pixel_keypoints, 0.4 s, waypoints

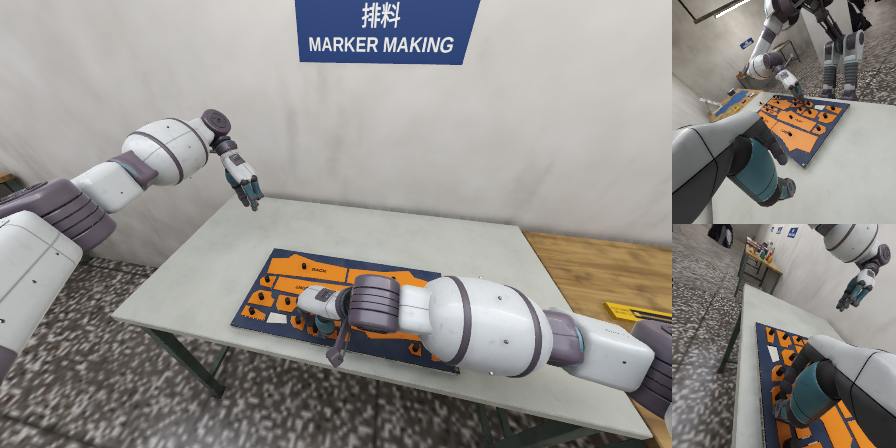R -50 255 578, -7 75 66, -75 -48 46, 7, tips 21 39 153, 24 77 155, 9 55 82. L -285 -67 764, 6 81 59, -80 -32 51, 13, tips 21 -35 154, 23 -81 155, 9 -54 92. Base. Camera 603, 0 -78 -63

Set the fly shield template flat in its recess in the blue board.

R495597450497646453487630464t500496500i500504500m500497508 L403417500t500500500i500500500m499500500 B500500500
